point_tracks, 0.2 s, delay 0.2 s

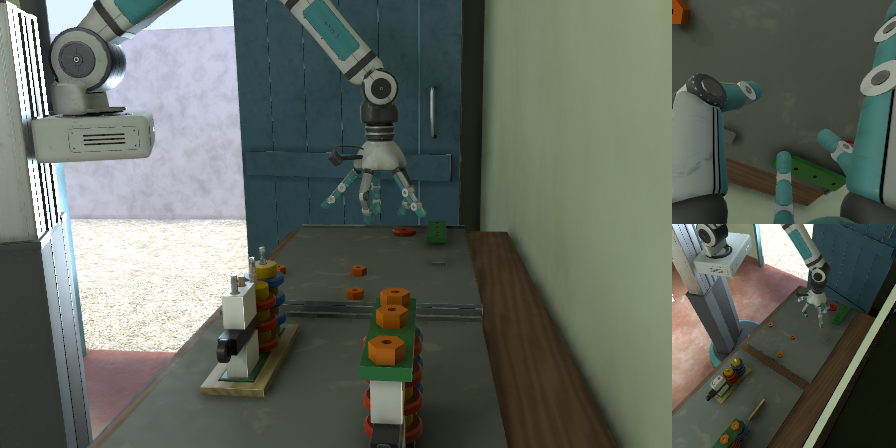R 92 -24 1297, 2 98 21, 53 -19 82, 78, tips 0 -47 147, 111 -36 131, 28 38 146, -28 38 146, -111 -36 131. Base. Camera 358, -3 -98 -22
0: (378.8, 153.5, 1.272)
1: (367.7, 215.8, 1.257)
2: (390.2, 207.4, 1.338)
3: (0.000, -0.047, 0.147)
4: (0.111, -0.036, 0.131)
5: (0.028, 0.038, 0.146)
6: (-0.028, 0.038, 0.146)
7: (-0.111, -0.036, 0.131)
base: (0.000, 0.000, 0.000)

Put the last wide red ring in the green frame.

0: (393.6, 158.5, 1.366)
1: (388.9, 217.0, 1.347)
2: (398.7, 208.1, 1.438)
3: (0.000, -0.047, 0.146)
4: (0.114, -0.037, 0.128)
7: (-0.113, -0.036, 0.128)
